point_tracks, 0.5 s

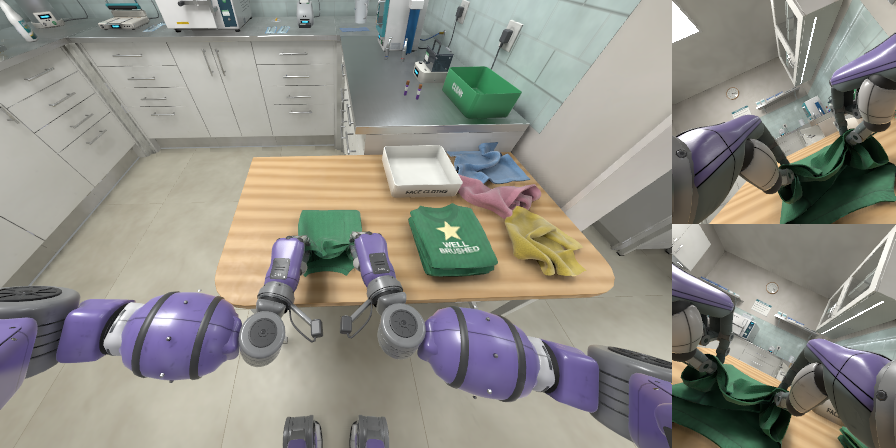R 41 47 532, -23 -12 97, -3 -99 -13, 0, tips 15 40 123, 16 54 124, 7 45 63, -10 43 56. L -69 54 530, 18 -13 97, 2 99 13, 0, tips 15 -38 123, 16 -54 124, 7 -45 63, -10 -43 56. Base. Head 0 52. Camera 1312, 0 -62 -78
0: (371.7, 256.1, 0.416)
1: (352.2, 246.9, 0.534)
2: (352.1, 238.6, 0.531)
3: (0.015, 0.040, 0.123)
4: (0.016, 0.054, 0.124)
5: (0.007, 0.045, 0.063)
6: (-0.010, 0.043, 0.056)
10: (285.5, 261.0, 0.413)
11: (305.9, 250.1, 0.532)
12: (305.6, 241.8, 0.529)
13: (0.015, -0.038, 0.123)
14: (0.016, -0.054, 0.124)
15: (0.007, -0.045, 0.063)
16: (-0.010, -0.043, 0.056)
base: (0.000, 0.000, 0.000)
head: (-0.002, 0.902)

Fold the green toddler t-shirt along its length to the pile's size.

0: (367.0, 260.2, 0.424)
1: (348.8, 250.3, 0.541)
2: (348.7, 242.2, 0.539)
3: (0.016, 0.047, 0.121)
4: (0.018, 0.047, 0.121)
10: (289.2, 264.9, 0.421)
11: (308.5, 253.3, 0.539)
12: (308.2, 245.1, 0.536)
13: (0.016, -0.046, 0.120)
14: (0.018, -0.046, 0.121)
